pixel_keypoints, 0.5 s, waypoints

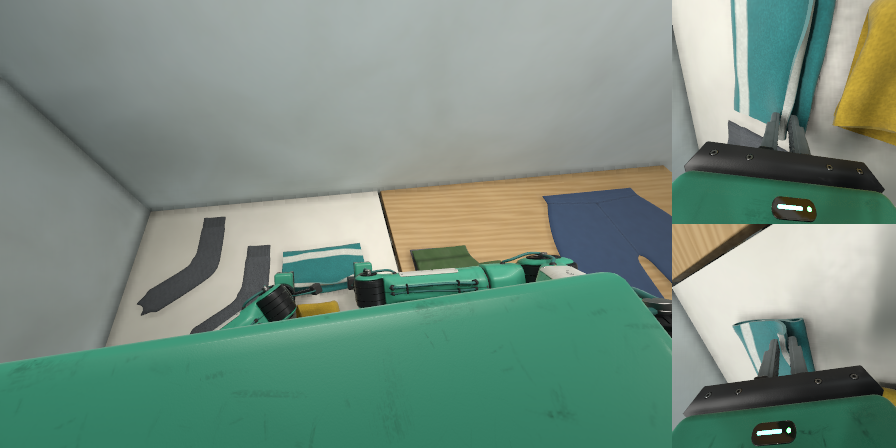R 74 169 797, -4 5 100, 6 100 -4, 15. L -142 195 781, -2 4 100, 6 100 -4, 14. Base. Camera 1609, 0 -53 -85

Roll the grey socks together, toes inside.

R528589478523565483523592480 L446606478453607480453578483 B500500500
